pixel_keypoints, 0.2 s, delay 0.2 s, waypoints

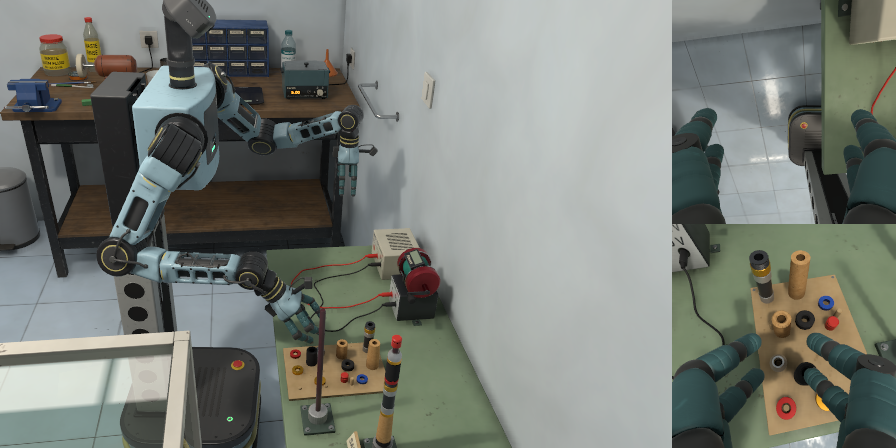R -51 252 1449, 65 66 39, -2 52 -85, 38, tips 19 -27 131, 19 27 131, -19 27 131, -19 -27 131. L 34 -135 1923, -5 85 52, 4 52 -85, 112, tips 19 66 131, 19 -66 131, -19 -66 131, -19 66 131. Base. Camera 1810, 5 -85 -52

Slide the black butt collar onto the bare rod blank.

R462602516497647495490665501i500500500m500500500r500500500 L512386500510451500508423500 B500500501
